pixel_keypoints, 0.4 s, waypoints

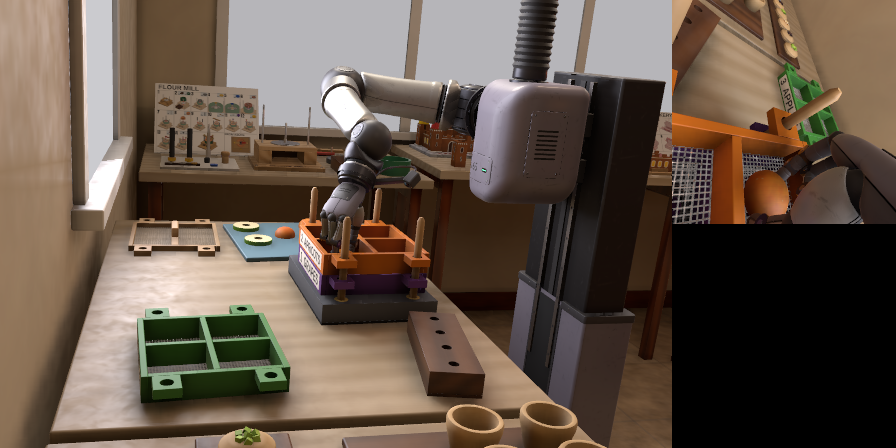R 11 49 1138, -7 97 25, -49 18 -85, 23, tips 13 14 105, 13 62 105, 5 37 57, -8 35 51. Base. Camera 420, 7 -97 -25

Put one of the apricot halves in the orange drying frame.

R511438500513540503498551498t500495500i500505500m500500501r500500500 B500500500
